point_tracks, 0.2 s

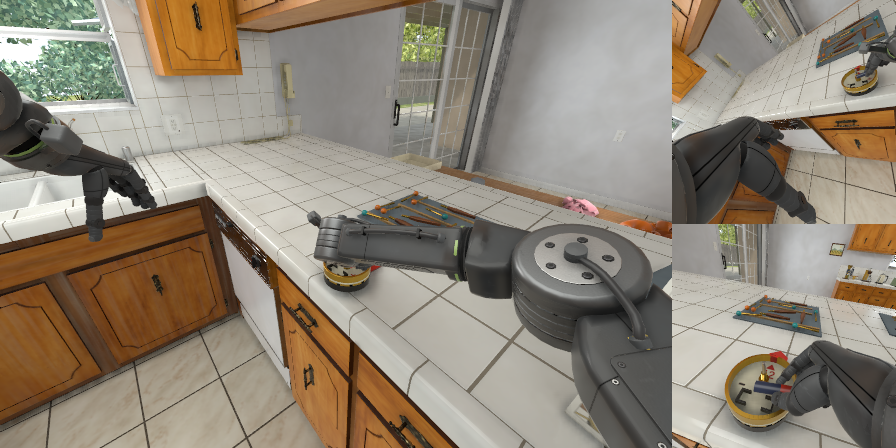R 25 85 648, -30 52 80, 84 -26 48, 1, tips 11 29 104, 14 50 106, 6 37 54, -8 34 49, -17 32 46. L -306 -10 407, 0 88 48, -12 48 -87, 81, tips 13 10 103, 18 -89 104, 3 -90 105, -11 -90 102, -24 -88 86. Base. Head 7 29. Camera 474, 0 -88 -48
0: (365.9, 234.6, 0.552)
1: (342.0, 261.4, 0.643)
2: (349.6, 258.3, 0.653)
3: (0.011, 0.029, 0.104)
4: (0.014, 0.050, 0.106)
5: (0.006, 0.037, 0.054)
6: (-0.008, 0.034, 0.049)
7: (-0.017, 0.032, 0.046)
10: (89.4, 130.1, 0.350)
11: (93.9, 233.4, 0.364)
12: (148.3, 201.6, 0.451)
13: (0.013, 0.010, 0.103)
14: (0.018, -0.089, 0.104)
15: (0.003, -0.090, 0.105)
16: (-0.011, -0.090, 0.102)
17: (-0.024, -0.088, 0.086)
base: (0.000, 0.000, 0.000)
head: (0.122, 0.499)

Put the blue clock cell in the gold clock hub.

0: (358.4, 238.6, 0.563)
1: (338.5, 263.2, 0.658)
2: (345.9, 260.8, 0.667)
3: (0.014, 0.044, 0.099)
4: (0.016, 0.034, 0.100)
5: (0.005, 0.037, 0.054)
6: (-0.008, 0.034, 0.050)
10: (89.1, 130.3, 0.350)
11: (93.6, 233.5, 0.364)
12: (148.0, 201.7, 0.451)
